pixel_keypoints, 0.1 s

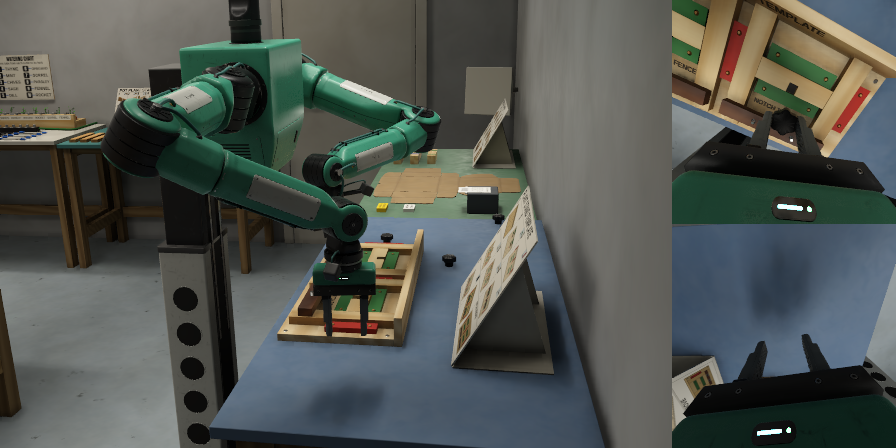R 19 191 1341, 4 96 28, -100 2 6, 52. L 5 76 1664, 16 92 35, 8 34 -94, 35. Base. Camera 681, -3 -96 -29

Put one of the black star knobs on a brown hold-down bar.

R507562500 L470500489481578494477567487 B500500500
